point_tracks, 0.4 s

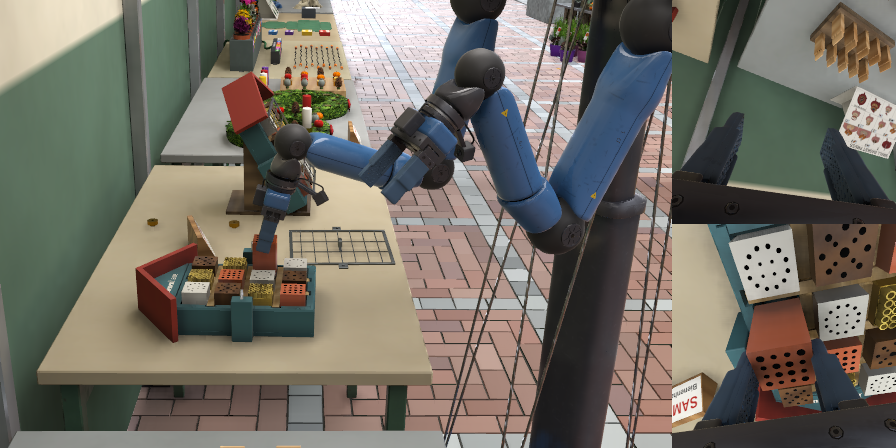R -150 36 1725, -28 89 35, 1 36 -93, 48. L 67 -60 1235, -67 74 0, 38 35 -86, 72. Base. Camera 797, 2 -93 -36
0: (278.6, 188.2, 1.684)
1: (264.9, 234.0, 1.757)
2: (262.5, 246.4, 1.694)
10: (433.0, 123.9, 1.234)
11: (393.1, 192.9, 1.195)
12: (366.9, 174.2, 1.274)
base: (0.000, 0.000, 0.000)

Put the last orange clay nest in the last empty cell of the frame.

0: (278.7, 202.3, 1.696)
1: (264.9, 248.1, 1.765)
2: (262.8, 259.0, 1.711)
10: (433.1, 123.6, 1.235)
11: (393.4, 192.6, 1.195)
12: (367.1, 174.1, 1.274)
